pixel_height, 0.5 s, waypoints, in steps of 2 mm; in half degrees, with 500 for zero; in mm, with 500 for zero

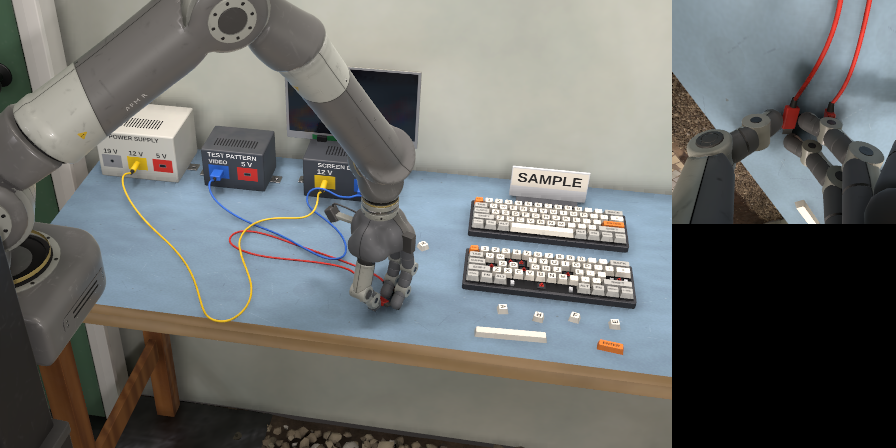R 69 978 1153, 1 100 0, 59 0 81, 16, tips 0 -14 175, 30 121 160, 0 26 178, -30 11 178. Camera 1822, 0 58 81, 100 0 0

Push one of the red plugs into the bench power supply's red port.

R376297419500500501484t500528487i500500500m500485496r500486492
